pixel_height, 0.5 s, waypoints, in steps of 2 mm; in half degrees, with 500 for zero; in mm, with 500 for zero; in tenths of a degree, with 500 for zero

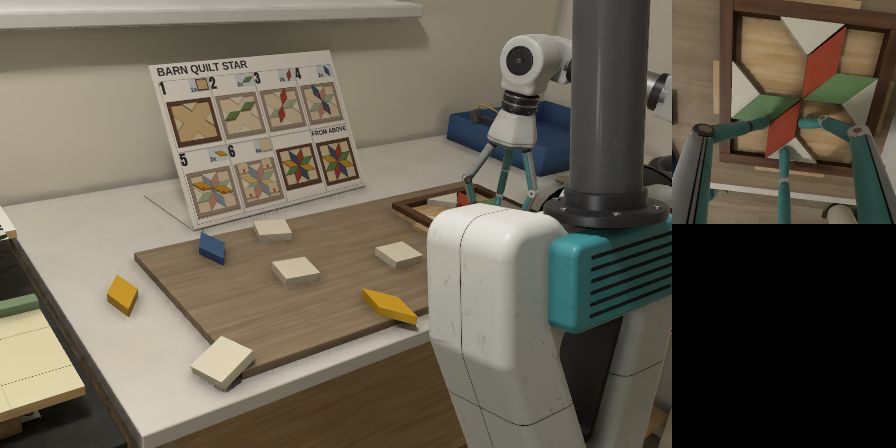R 322 488 1139, -4 100 1, 98 4 21, 48, tips 0 -31 200, 26 15 200, -26 15 200. Base. Camera 1316, 3 41 91, 100 -7 0

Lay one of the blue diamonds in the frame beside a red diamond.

R490210427500495499522t500489500i510505500m490505500 B500500500
